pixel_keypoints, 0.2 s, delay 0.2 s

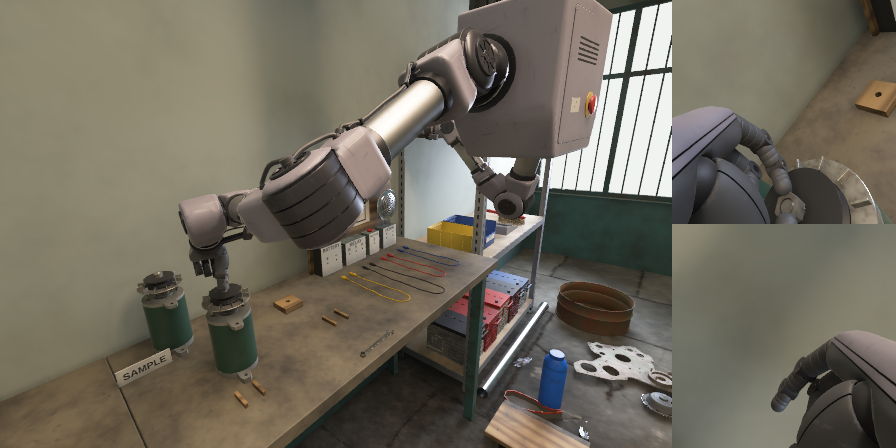R 200 -298 1212, -65 55 53, -62 -78 6, 22, tips 15 21 124, 23 72 125, 5 44 74, -11 40 66, -27 37 60. L -263 147 756, 6 96 28, 37 24 -90, 6, tips 16 -30 108, 22 -59 109, 5 -44 65, -12 -42 58, -27 -39 53. Base. Camera 556, -6 -96 -29

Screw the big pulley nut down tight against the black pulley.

R577345500t500500500i500500500m500500500r500500499l500500500 L380521502384596506390591497t501491497i499509495m500499498r500499498l500499498 B500500500
